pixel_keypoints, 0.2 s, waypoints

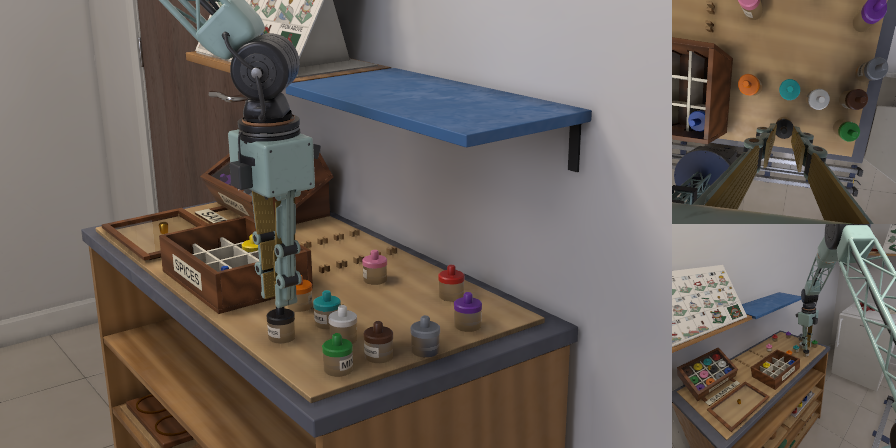R -88 95 1458, 3 94 33, 54 26 -80, 32. Base. Camera 1480, -4 -94 -33

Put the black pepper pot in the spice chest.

R439496504435597503451613503 B500500500
